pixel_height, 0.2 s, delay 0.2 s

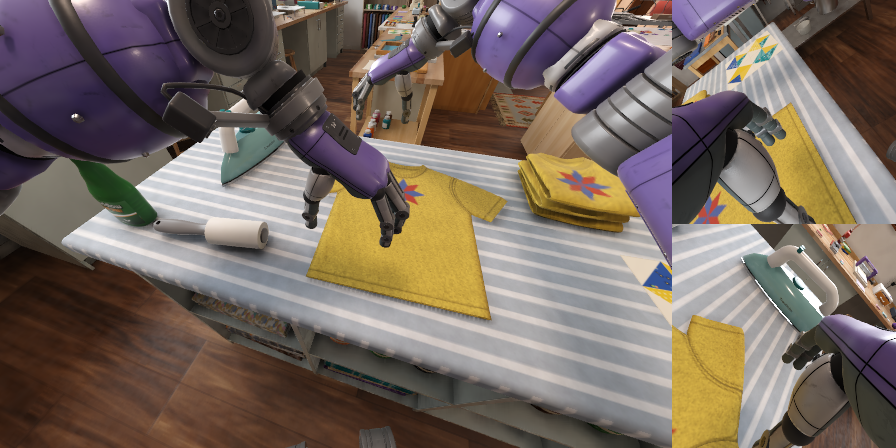R 103 217 514, 4 99 16, -97 0 25, 87, tips 15 -4 124, 21 97 126, 4 98 125, -12 98 122. L 16 226 191, 0 100 0, -97 0 26, 87, tips 15 4 124, 21 -97 126, 4 -98 125, -12 -98 122. Base. Head -9 49. Camera 359, 0 75 66, 100 0 0

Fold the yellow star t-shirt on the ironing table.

R378128109495500501469t500515500i500486500m500486500r500484500 L346240103500500500469t500485500i500514500m500514500r500516500 B500500500 E501499
